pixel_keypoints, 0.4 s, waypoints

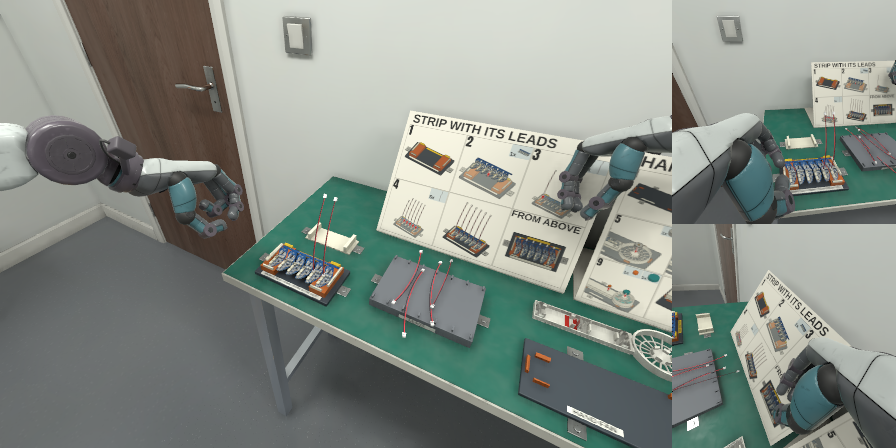R 438 -34 581, -22 88 41, -22 -46 86, 14, tips 21 40 153, 30 75 154, 6 75 154. L -194 2 591, 48 78 40, -33 58 -74, 4, tips 24 -41 133, 27 -75 135, 9 -55 93. Base. Camera 526, 0 -79 -61

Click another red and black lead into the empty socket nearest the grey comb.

R780372501749476505735465497t500500500i500501500m500500500 L443446397472537442473521454i500500500m500500500 B500500500
